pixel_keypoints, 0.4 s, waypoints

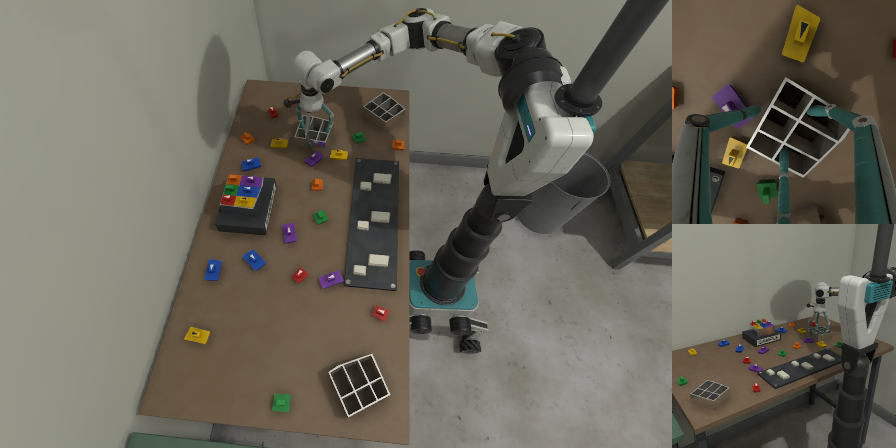R -85 -334 1402, -1 50 86, 22 -84 49, 80, tips 0 -47 200, 40 23 200, -40 24 200. Base. Camera 1946, 0 -50 -86

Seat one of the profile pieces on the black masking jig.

R475330502473379504480353500t500501500i499499500m501499500
